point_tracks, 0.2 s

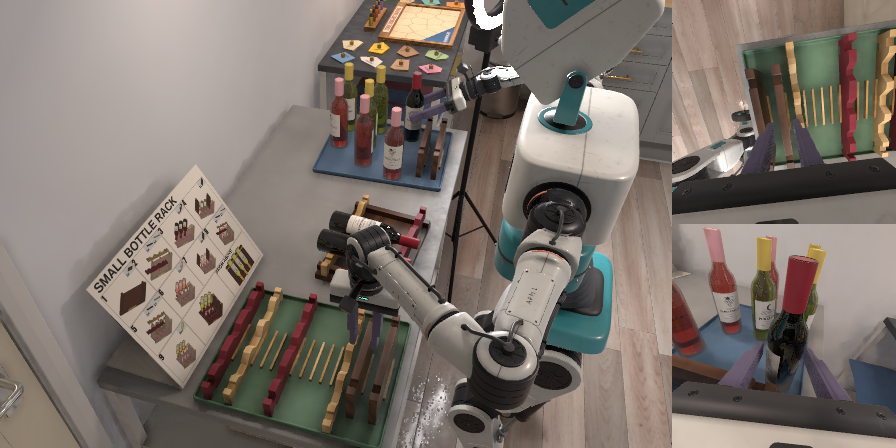R 252 -365 1839, -88 29 39, 11 -66 74, 72. L 57 231 1139, 0 75 67, -96 -19 22, 33. Base. Camera 1060, -1 -75 -67
0: (448.1, 96.6, 1.793)
1: (412.7, 118.0, 1.805)
2: (412.9, 103.3, 1.873)
10: (365.3, 298.8, 1.059)
11: (350.7, 335.0, 1.145)
12: (376.0, 341.1, 1.134)
base: (0.000, 0.000, 0.000)

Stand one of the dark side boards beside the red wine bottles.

0: (447.9, 97.0, 1.794)
1: (412.6, 115.1, 1.821)
2: (412.8, 106.8, 1.860)
10: (365.3, 298.8, 1.059)
11: (350.6, 335.0, 1.145)
12: (376.0, 341.1, 1.134)
